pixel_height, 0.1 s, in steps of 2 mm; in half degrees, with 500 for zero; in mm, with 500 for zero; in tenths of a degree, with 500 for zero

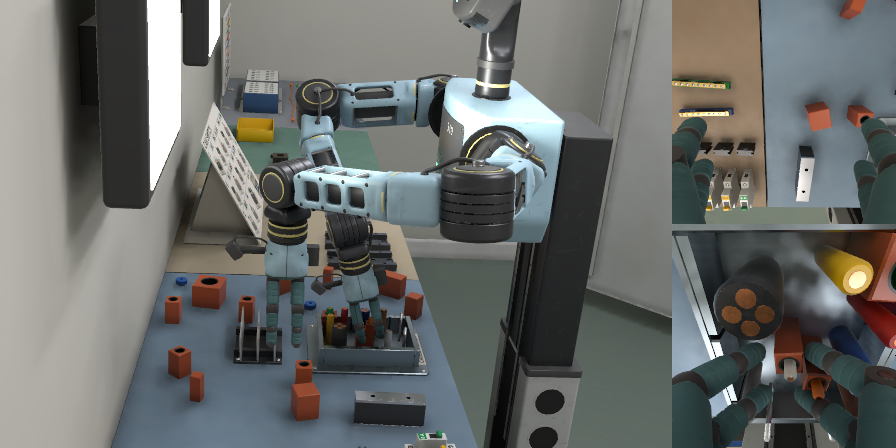R 114 788 1486, 26 96 1, -6 0 100, 28, tips 19 -21 130, 19 23 130, -19 16 129, -19 -17 130. L -43 621 1194, 0 100 0, -6 0 100, 112, tips 19 66 131, 19 -66 131, -19 -66 131, -19 66 131. Base. Camera 1722, 2 36 93, 100 -6 0

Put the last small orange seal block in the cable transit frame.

R369321475500500500501t500496501i500502501m500519503r500493502 L283317550 B500500500
